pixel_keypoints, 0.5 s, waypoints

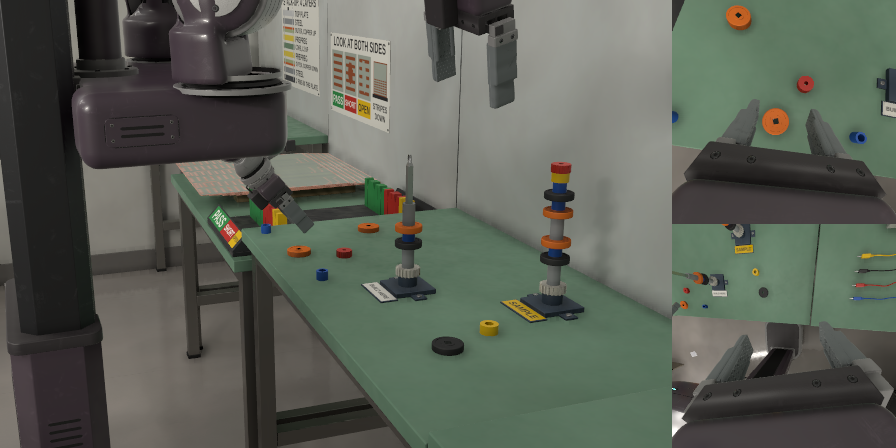R 155 -163 957, 14 83 54, 51 41 -76, 94. L -75 -8 1743, 60 68 42, 35 25 -90, 67. Base. Camera 543, -1 -96 -27

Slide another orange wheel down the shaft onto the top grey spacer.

R629137499604265499666308499 L426432503468501504455485504 B500500500
